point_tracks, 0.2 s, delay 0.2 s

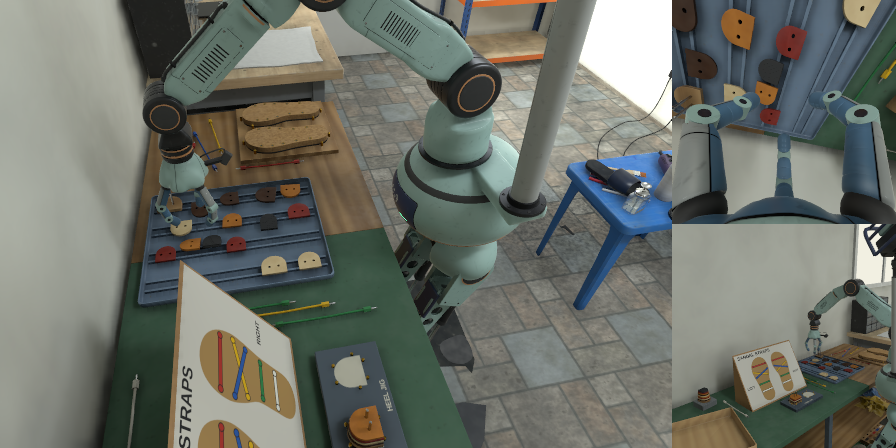R -302 -23 986, 0 73 68, -4 68 -73, 64, tips 0 -39 147, 35 20 147, -35 20 147. Base. Camera 797, 0 -73 -69
0: (181.0, 166.7, 0.905)
1: (198.8, 199.8, 1.017)
2: (188.7, 225.8, 0.956)
3: (0.000, -0.039, 0.147)
4: (0.035, 0.020, 0.147)
5: (-0.035, 0.020, 0.147)
base: (0.000, 0.000, 0.000)

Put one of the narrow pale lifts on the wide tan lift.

0: (160.7, 157.1, 0.965)
1: (175.4, 189.3, 1.077)
2: (172.8, 212.9, 1.017)
5: (-0.034, 0.020, 0.147)
